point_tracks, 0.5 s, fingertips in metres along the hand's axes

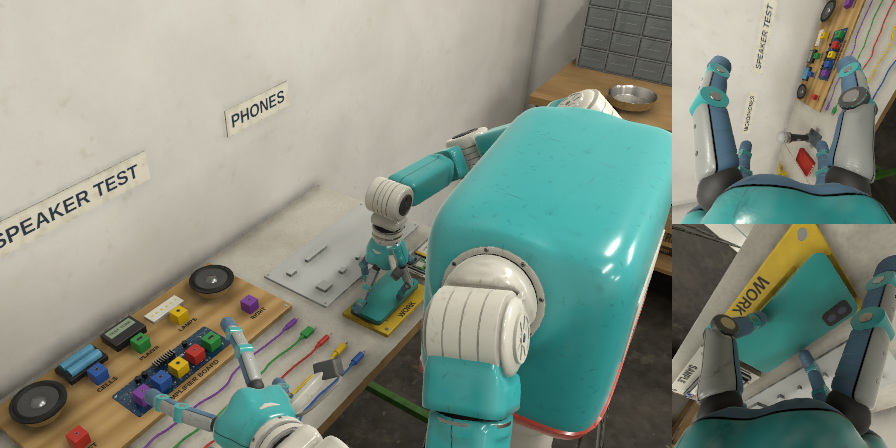R 99 129 1353, 1 82 57, -80 -34 50, 56, tips 0 -34 124, 96 0 109, 0 36 123, -96 0 109. L -124 180 721, -55 -19 82, 82 5 56, 126, tips 0 73 123, 73 0 123, 0 -73 123, -73 0 123. Base. Camera 902, -2 -83 -56
0: (386.4, 239.1, 1.284)
1: (400.2, 294.5, 1.334)
2: (368.6, 279.9, 1.372)
3 thumb: (0.000, -0.034, 0.124)
4 index: (0.096, 0.000, 0.109)
5 middle: (0.000, 0.036, 0.123)
6 ring: (-0.096, 0.000, 0.109)
10: (271.8, 440.9, 0.623)
11: (278.7, 384.9, 0.763)
12: (152.8, 396.9, 0.680)
13 thumb: (0.000, 0.073, 0.123)
14 index: (0.073, 0.000, 0.123)
15 middle: (0.000, -0.073, 0.123)
16 ring: (-0.073, 0.000, 0.123)
base: (0.000, 0.000, 0.000)

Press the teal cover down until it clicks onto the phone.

0: (386.3, 240.2, 1.284)
1: (398.4, 294.8, 1.337)
2: (370.2, 281.7, 1.370)
3 thumb: (0.000, -0.031, 0.123)
4 index: (0.096, 0.000, 0.108)
5 middle: (0.000, 0.031, 0.123)
6 ring: (-0.097, 0.000, 0.109)
10: (271.8, 441.0, 0.623)
11: (278.7, 384.9, 0.763)
12: (152.8, 396.9, 0.680)
